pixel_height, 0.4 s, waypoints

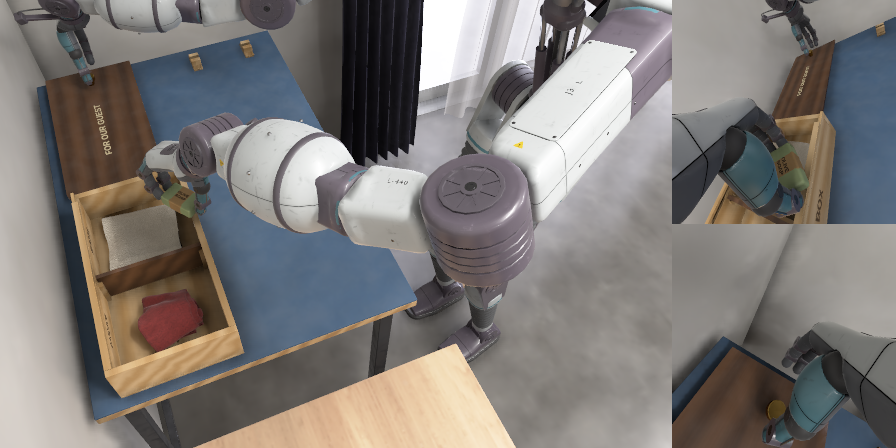R -627 982 1209, 8 97 -22, -37 23 90, 88, tips 21 3 154, 30 112 155, 5 112 155. L -295 892 725, -9 100 -2, 85 6 -52, 65, tips 22 -14 153, 30 -99 155, 6 -99 154. Camera 1038, 0 80 59, 100 0 0

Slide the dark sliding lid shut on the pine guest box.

R085069048500499500499t500501500i500499500m500499500 L140208118500483503485t499487499i500508499m500505499
